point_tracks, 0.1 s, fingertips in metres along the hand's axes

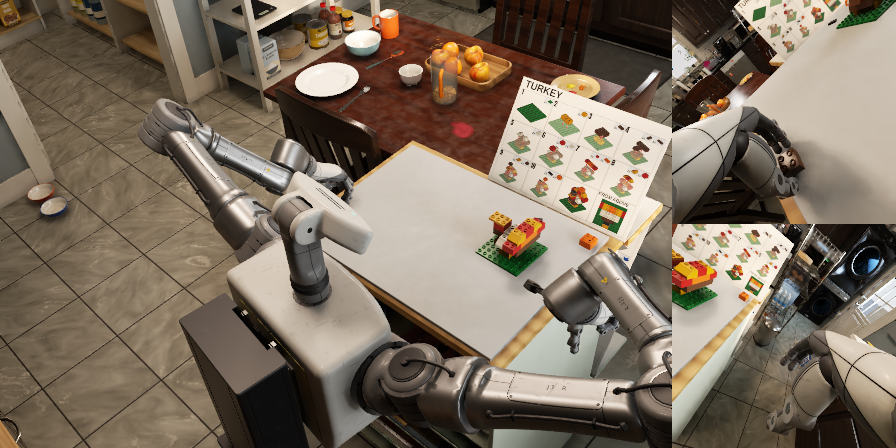R 500 217 1372, 11 73 67, 80 -47 38, 74, tips 11 6 134, 25 96 135, 7 96 135, -11 43 71. L -1 -61 1943, 11 73 67, -87 40 -29, 45, tips 13 -19 134, 26 -81 135, 7 -81 135, -11 -43 72. Base. Camera 1291, -11 -73 -67
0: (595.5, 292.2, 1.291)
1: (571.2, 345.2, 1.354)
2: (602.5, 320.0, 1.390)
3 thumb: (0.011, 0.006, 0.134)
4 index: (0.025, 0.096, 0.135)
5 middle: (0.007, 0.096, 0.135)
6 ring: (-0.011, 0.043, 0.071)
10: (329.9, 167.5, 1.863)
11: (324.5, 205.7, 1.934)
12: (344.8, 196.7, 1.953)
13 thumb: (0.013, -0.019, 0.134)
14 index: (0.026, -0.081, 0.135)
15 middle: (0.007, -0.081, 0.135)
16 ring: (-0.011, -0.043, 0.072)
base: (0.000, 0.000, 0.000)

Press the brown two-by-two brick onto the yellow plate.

0: (595.6, 292.3, 1.291)
1: (571.2, 345.4, 1.354)
2: (602.6, 319.9, 1.390)
3 thumb: (0.012, 0.005, 0.134)
4 index: (0.026, 0.096, 0.135)
6 ring: (-0.011, 0.044, 0.071)
10: (329.9, 168.4, 1.865)
11: (327.5, 205.2, 1.939)
12: (342.0, 198.7, 1.952)
13 thumb: (0.015, -0.029, 0.134)
14 index: (0.026, -0.070, 0.135)
15 middle: (0.007, -0.070, 0.135)
16 ring: (-0.011, -0.043, 0.071)
